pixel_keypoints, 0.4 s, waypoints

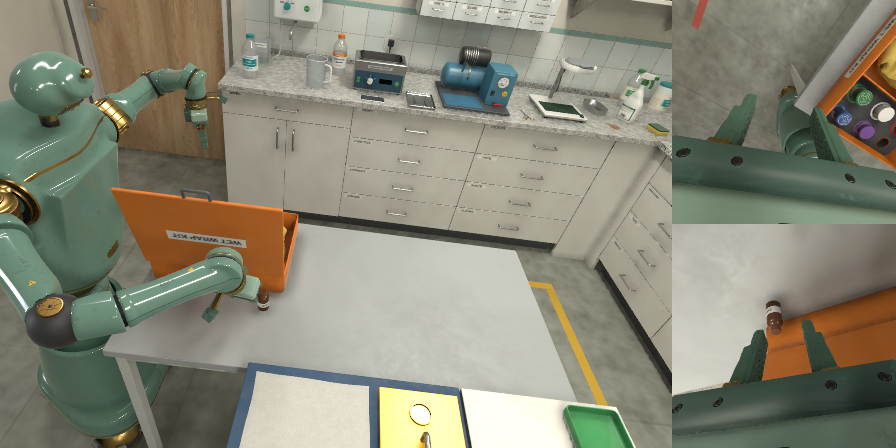R -233 177 1043, -1 40 92, -97 -21 8, 40. L -446 -284 1421, -3 77 64, 28 62 -73, 61. Base. Camera 941, 11 -78 -62

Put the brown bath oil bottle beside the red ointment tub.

R407579540428602536409593538 L362324500 B500500500
